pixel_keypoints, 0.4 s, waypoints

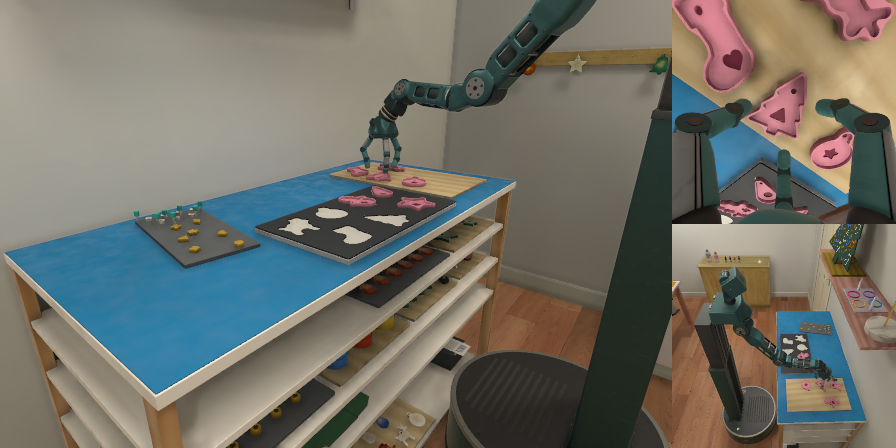R 154 -194 1347, 1 94 34, 90 14 -41, 84, tips 0 -51 153, 43 25 152, -44 25 152. Base. Camera 1115, -1 -94 -34

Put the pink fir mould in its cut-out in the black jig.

R546369507529422509561426506t500501500i500500500m499500500
